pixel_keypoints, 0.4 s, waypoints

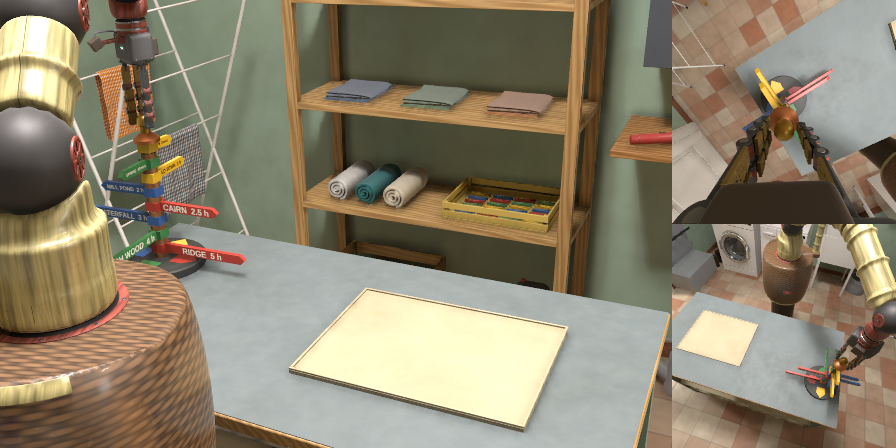R -415 -232 1725, 4 92 39, 59 29 -76, 42. Base. Camera 1619, -4 -92 -39

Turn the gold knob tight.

R299255500293339488322337513 B500500500
